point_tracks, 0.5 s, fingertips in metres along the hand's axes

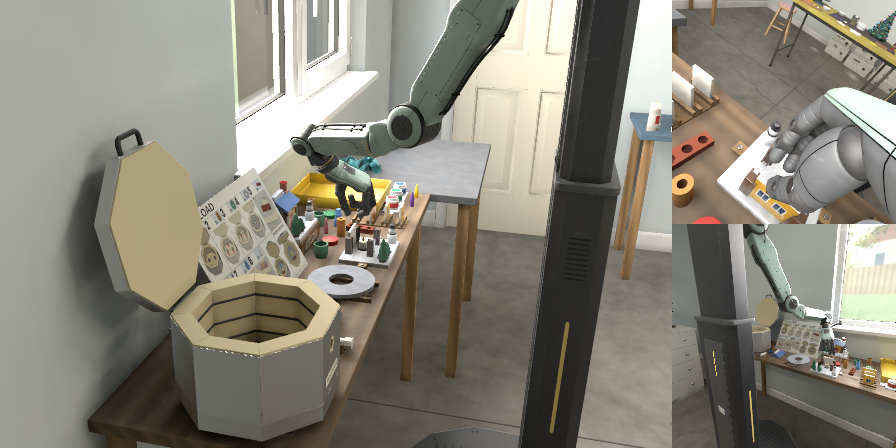R 51 -39 2021, 1 83 55, 100 1 -3, 15, tips 19 39 149, 31 73 150, 8 73 150, -13 48 79. Base. Camera 846, 1 -93 -38
0: (353.3, 171.6, 1.955)
1: (347.1, 209.1, 2.022)
2: (359.5, 209.2, 2.020)
3 thumb: (0.019, 0.039, 0.149)
4 index: (0.031, 0.073, 0.150)
5 middle: (0.008, 0.073, 0.150)
6 ring: (-0.013, 0.048, 0.079)
base: (0.000, 0.000, 0.000)

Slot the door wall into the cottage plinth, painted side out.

0: (358.7, 161.9, 1.980)
1: (350.4, 201.2, 2.036)
2: (362.0, 199.7, 2.046)
